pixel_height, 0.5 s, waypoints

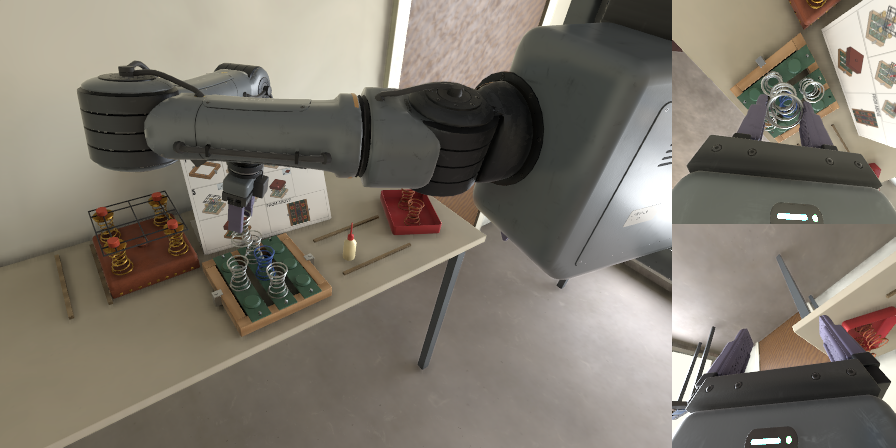R 507 663 814, -13 94 32, -99 -12 -4, 94. L -171 562 711, -15 99 3, 21 0 98, 46. Base. Camera 773, 3 62 78, 100 -5 0

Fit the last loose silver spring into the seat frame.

R524235109499499500500 L285223161500500499490 B500500500
